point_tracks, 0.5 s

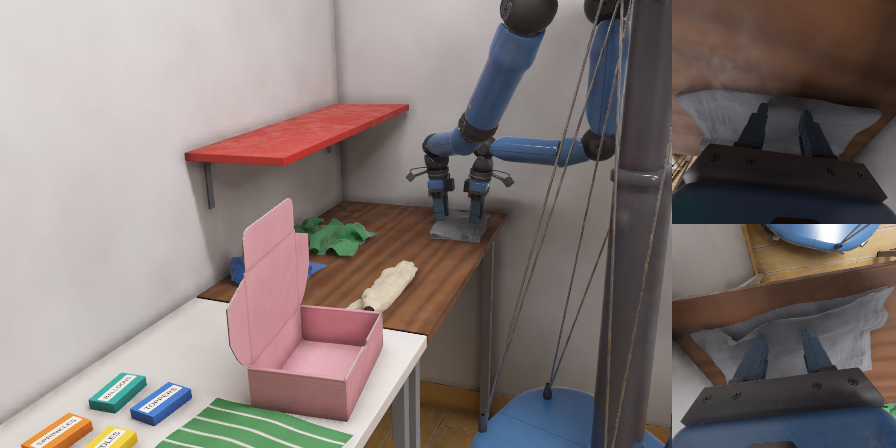R 435 -22 1980, -5 94 34, -39 30 -87, 47. L 338 -30 2021, 14 95 27, 39 -31 87, 44. Base. Camera 642, -5 -95 -31
0: (479.5, 179.0, 1.939)
1: (476.7, 212.9, 2.009)
2: (472.5, 219.1, 1.951)
10: (437.5, 176.9, 1.989)
11: (443.7, 210.6, 2.049)
12: (438.7, 216.5, 1.994)
base: (0.000, 0.000, 0.000)

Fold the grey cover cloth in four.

0: (479.4, 179.3, 1.939)
1: (476.6, 213.2, 2.009)
2: (472.4, 219.5, 1.950)
10: (437.6, 177.3, 1.988)
11: (443.7, 211.0, 2.048)
12: (438.8, 217.0, 1.993)
